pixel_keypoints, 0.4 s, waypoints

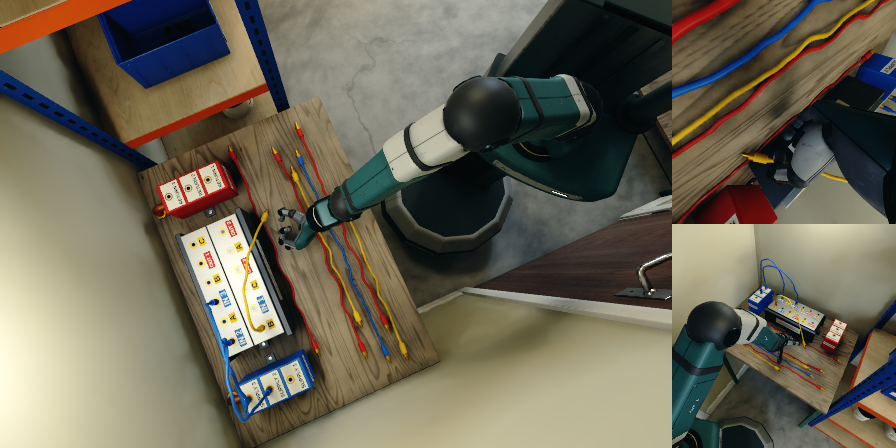R -146 3 996, -84 -25 48, -4 91 41, 11, tips 18 28 106, 17 66 108, 6 43 74. Base. Camera 1032, -1 -12 -99

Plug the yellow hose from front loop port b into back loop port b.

R464511522427483523427496519t500500500i500500500m500500500
